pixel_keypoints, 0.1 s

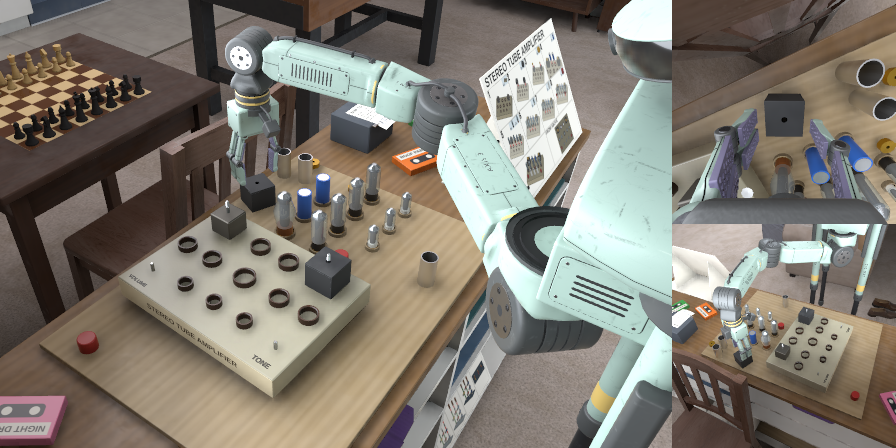R -160 -112 1235, -4 78 63, 84 -31 44, 63. Base. Camera 785, 4 -78 -62

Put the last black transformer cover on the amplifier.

R418357515 B500500500
